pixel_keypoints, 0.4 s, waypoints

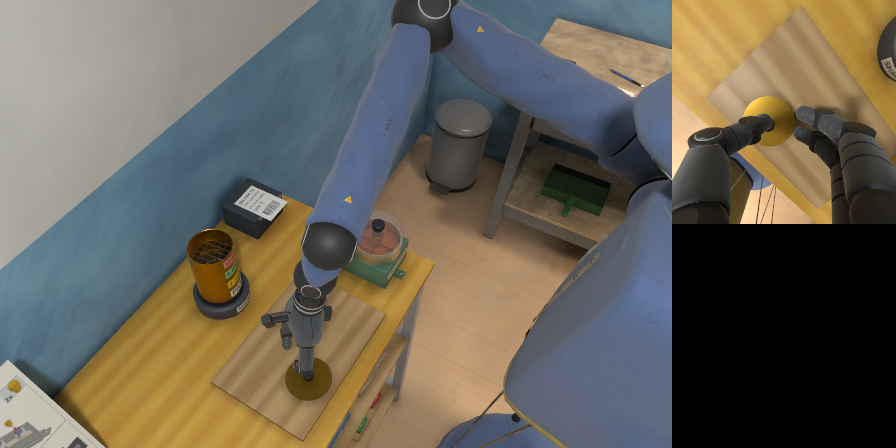R -81 265 1202, -17 66 73, -23 -75 63, 30, tips 0 -27 176, 15 25 178, -15 25 177. Camera 1999, 0 -65 -76

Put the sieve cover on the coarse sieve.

R474654501468719499463683502t500498501i500502500m500502500
